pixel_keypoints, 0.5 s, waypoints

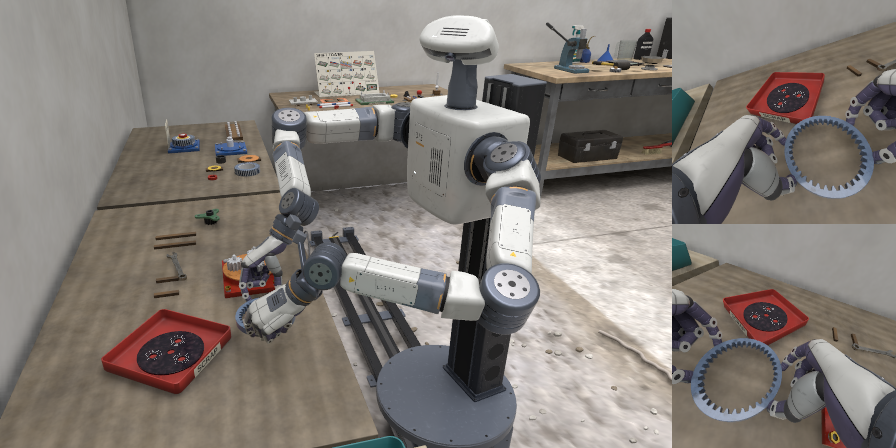R -169 165 1158, 9 99 9, -99 10 -11, 27, tips 15 14 125, 20 76 126, 6 34 76, -9 33 67, -19 34 60. L -138 218 1042, -8 68 73, 94 -19 28, 24, tips 10 -18 124, 19 -80 126, 6 -34 76, -9 -33 67, -20 -35 60. Base. Camera 705, -1 -90 -44

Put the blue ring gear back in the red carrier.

R420505479433583478419585479t511503500i502499500m500500500r500500500l501500500 L431575489439625489423630493t513499500i503507499m500500500r500500500l501500500
